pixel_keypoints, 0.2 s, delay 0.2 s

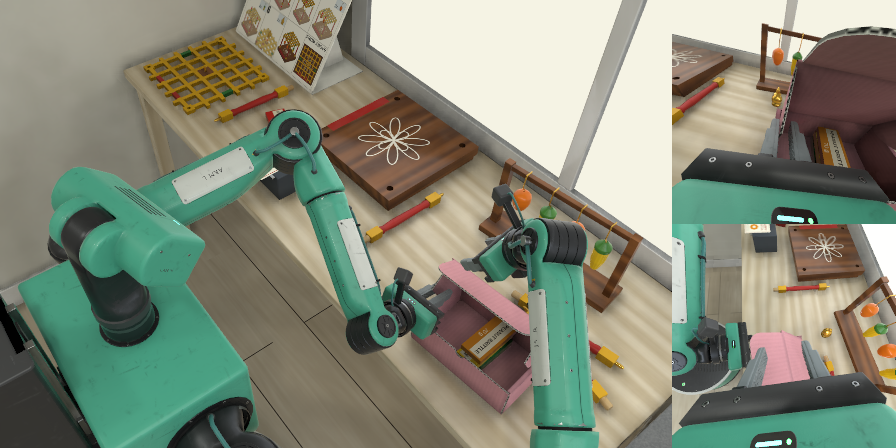R 251 52 1121, -29 11 95, 77 -57 30, 51. L 206 132 1266, 69 -26 67, 68 54 -49, 15. Base. Camera 1894, 0 -67 -75

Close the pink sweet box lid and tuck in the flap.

R683553493628577492655540494 L565652522610612511599599508 B500500500
